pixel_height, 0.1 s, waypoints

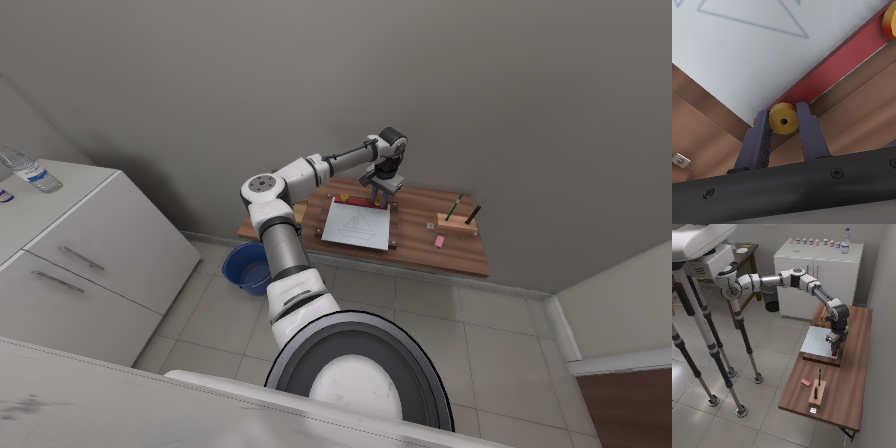R 148 565 540, 0 100 0, -76 0 65, 26. Base. Camera 625, 0 79 61, 100 0 0

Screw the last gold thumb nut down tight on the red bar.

R377200059500500500474 B500500500
